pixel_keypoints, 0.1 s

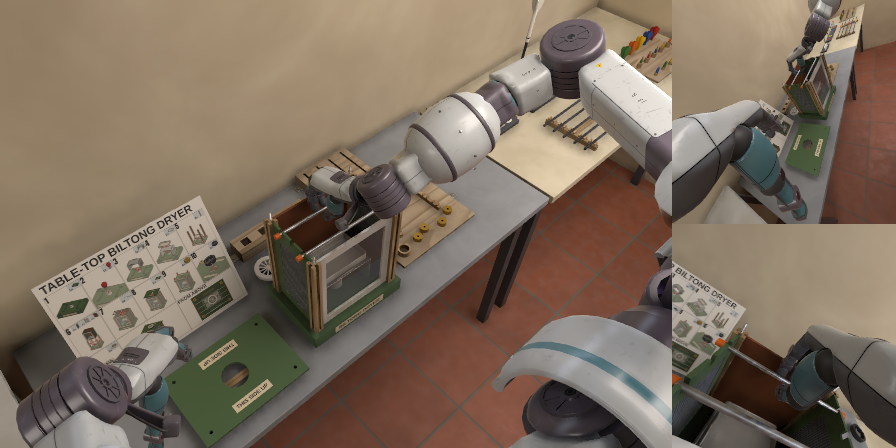R -31 -34 1332, -17 47 87, -61 -74 28, 12, tips 20 43 153, 30 74 154, 5 75 154. L -250 256 859, 1 66 75, -7 75 -66, 119, tips 22 14 152, 30 -130 154, 6 -130 154. Base. Camera 1241, 0 -66 -75

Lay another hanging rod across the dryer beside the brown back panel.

R494434499491485499481467500t500499500i500500500m500501500 L312696500 B500500500
